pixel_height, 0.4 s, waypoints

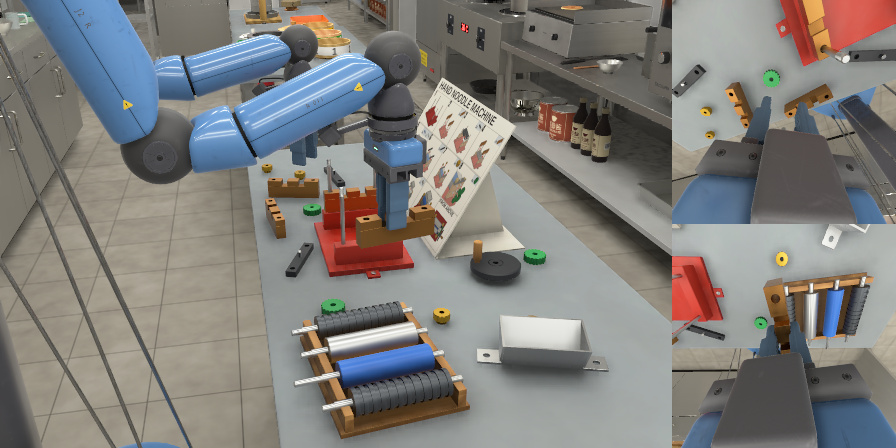R 67 407 889, 0 100 -1, 34 -1 -94, 19. L -80 457 1314, 0 100 2, -45 1 -89, 36. Base. Camera 600, -2 42 91, 100 4 0

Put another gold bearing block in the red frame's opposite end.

R368167209500520500482 L283163115498540500500 B500500500
